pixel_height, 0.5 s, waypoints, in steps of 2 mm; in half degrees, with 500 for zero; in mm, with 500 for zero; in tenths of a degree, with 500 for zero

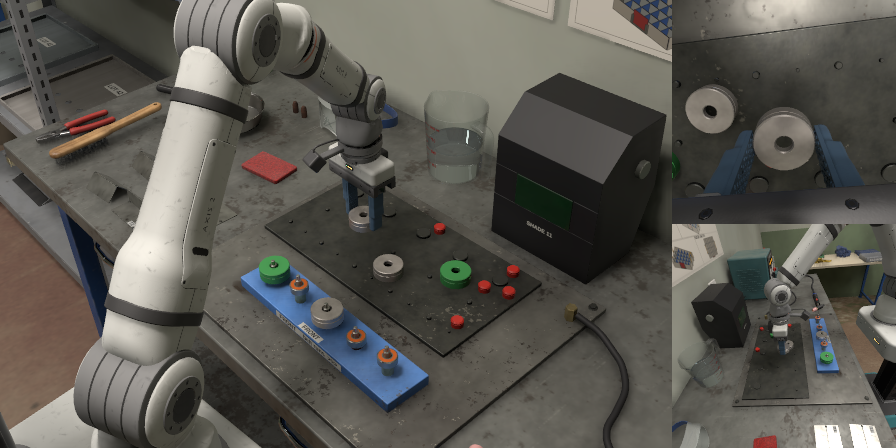R 1 833 1104, 1 100 1, -63 0 77, 49. Base. Camera 1823, -3 61 79, 100 5 0

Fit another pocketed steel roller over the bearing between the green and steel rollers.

R315244506499500500485 B500500500
